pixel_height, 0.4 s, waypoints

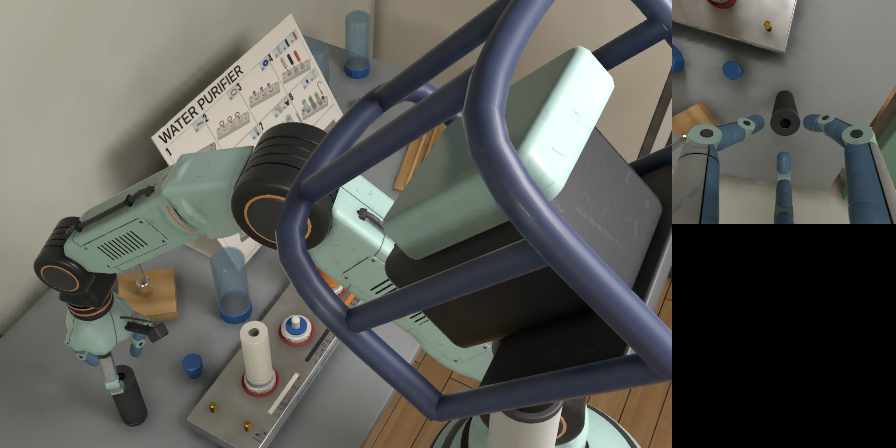R -329 1038 646, 1 100 0, -71 0 -70, 52, tips 0 -34 146, 29 17 146, -29 17 146. Base. Camera 1189, 0 75 66, 100 0 0

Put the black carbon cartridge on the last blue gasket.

R121381101500499501500t500499500i500500500m500500500 B500500500
